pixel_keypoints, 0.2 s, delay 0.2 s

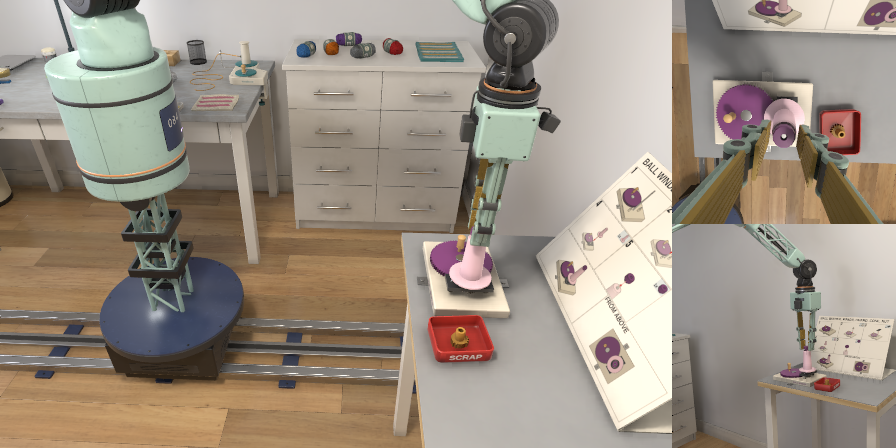R 263 4 866, 0 82 58, -15 57 -81, 38. Camera 1457, 0 -82 -58

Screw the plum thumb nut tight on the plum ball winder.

R654415499632490497654515503
